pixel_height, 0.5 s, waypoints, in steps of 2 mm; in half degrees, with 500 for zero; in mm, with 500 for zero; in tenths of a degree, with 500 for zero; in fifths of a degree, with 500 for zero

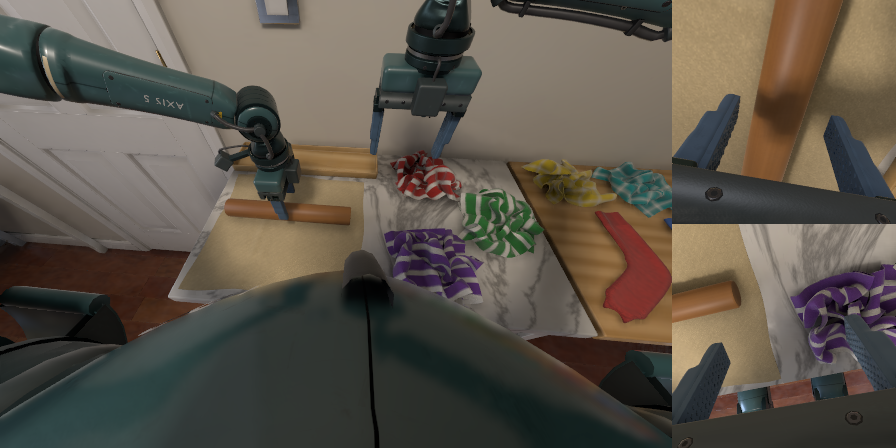R 113 224 314, 0 100 2, 100 0 -10, 90. L -113 386 340, 2 100 6, 8 -6 99, 66. Base. Head 6 54. Camera 1288, 0 81 58, 100 0 0

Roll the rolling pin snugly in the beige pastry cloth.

R382154513504501500491 L279186466501522503497 B500500500 E500500
